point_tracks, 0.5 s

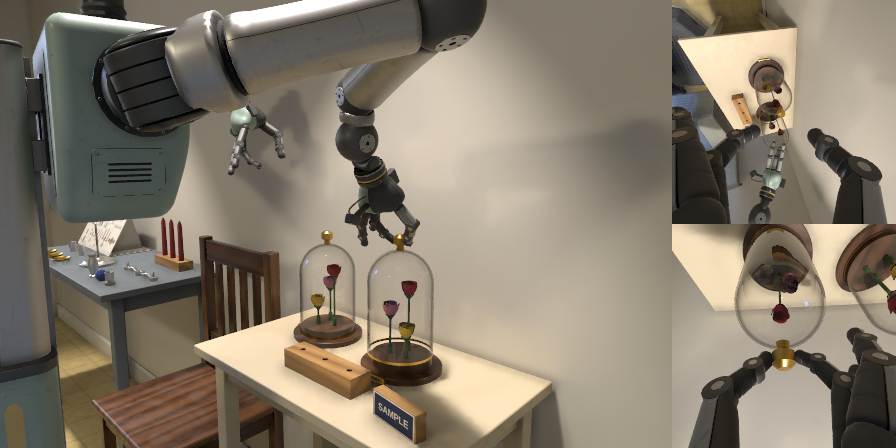R 127 28 997, 39 76 52, -72 -10 68, 21, tips 0 -21 145, 23 77 145, 0 18 146, -23 85 143. L -173 -169 1257, 48 88 1, 74 -41 52, 54, tips 0 37 145, 23 -101 131, 0 -35 146, -23 -103 129. Base. Camera 465, -1 -99 -15
0: (377.5, 189.6, 0.935)
1: (406.0, 238.0, 0.983)
2: (389.5, 235.5, 1.011)
3: (0.000, -0.021, 0.145)
4: (0.023, 0.077, 0.145)
5: (0.000, 0.018, 0.146)
6: (-0.023, 0.085, 0.143)
10: (244.9, 115.6, 1.256)
11: (279.2, 151.9, 1.276)
12: (255.5, 161.8, 1.237)
13: (0.000, 0.037, 0.145)
14: (0.023, -0.101, 0.131)
15: (0.000, -0.035, 0.146)
16: (-0.023, -0.103, 0.129)
base: (0.000, 0.000, 0.000)

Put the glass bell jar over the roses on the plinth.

0: (378.9, 189.1, 0.936)
1: (404.3, 237.0, 0.989)
2: (393.7, 235.5, 1.008)
3: (0.000, 0.000, 0.136)
5: (0.000, -0.011, 0.132)
6: (-0.023, 0.089, 0.140)
10: (244.9, 115.5, 1.255)
11: (279.3, 151.8, 1.276)
12: (255.3, 161.9, 1.237)
14: (0.023, -0.103, 0.128)
15: (0.000, -0.036, 0.146)
16: (-0.023, -0.102, 0.129)
